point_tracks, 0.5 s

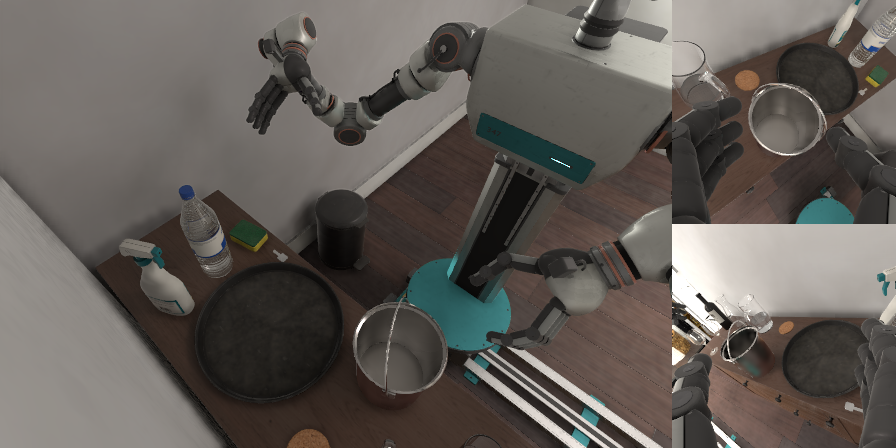R -108 -232 807, -7 93 -36, -91 8 40, 126, tips 0 -75 145, 23 74 147, 0 74 147, -23 74 147. L 234 125 563, -75 44 49, -15 -83 53, 75, tips 0 48 146, 23 -45 147, 0 -45 147, -23 -45 147. Camera 895, 0 -63 -77
0: (291.1, 70.7, 0.850)
1: (315.3, 107.9, 0.778)
2: (256.5, 121.2, 0.836)
3: (0.000, -0.075, 0.145)
4: (0.023, 0.074, 0.147)
5: (0.000, 0.074, 0.147)
6: (-0.023, 0.074, 0.147)
10: (576.7, 276.3, 0.505)
11: (480.1, 277.6, 0.588)
12: (503.4, 337.9, 0.538)
13: (0.000, 0.048, 0.146)
14: (0.023, -0.045, 0.147)
15: (0.000, -0.045, 0.147)
16: (-0.023, -0.045, 0.147)

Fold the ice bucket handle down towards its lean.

0: (291.0, 70.7, 0.850)
1: (315.2, 107.9, 0.779)
2: (256.4, 121.2, 0.836)
10: (516.2, 280.7, 0.519)
11: (439.1, 298.7, 0.611)
12: (474.5, 356.2, 0.555)
13: (0.000, 0.050, 0.145)
14: (0.023, -0.048, 0.147)
15: (0.000, -0.048, 0.147)
16: (-0.023, -0.048, 0.147)
